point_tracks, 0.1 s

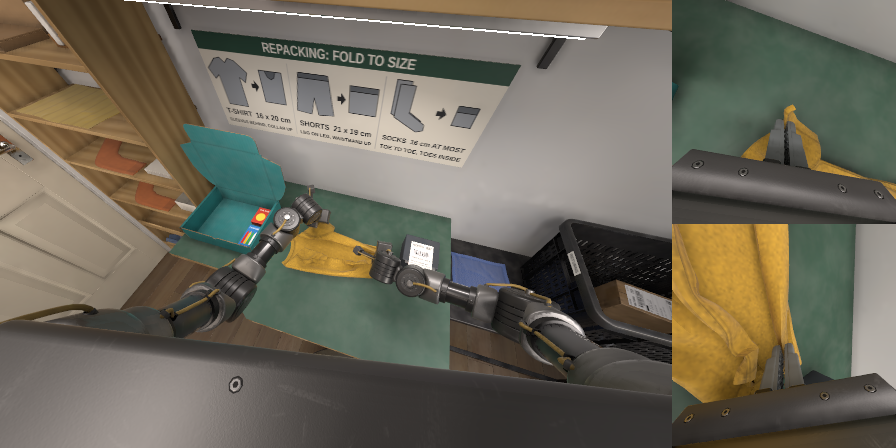R 164 109 835, 13 -6 99, 16 -98 -8, 4. L -68 -22 891, 10 11 99, 98 17 -12, 3. Base. Head 6 54. Camera 768, 0 -58 -81
0: (381.4, 259.4, 0.716)
1: (378.5, 255.4, 0.836)
2: (379.6, 249.0, 0.834)
10: (311.8, 212.7, 0.772)
11: (320.7, 217.9, 0.890)
12: (315.2, 217.0, 0.892)
base: (0.000, 0.000, 0.000)
head: (0.101, 0.951)

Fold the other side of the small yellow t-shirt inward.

0: (381.3, 259.5, 0.715)
1: (378.4, 255.6, 0.835)
2: (379.6, 248.9, 0.833)
10: (309.7, 220.7, 0.762)
11: (319.2, 222.0, 0.880)
12: (314.3, 221.2, 0.882)
head: (0.102, 0.950)
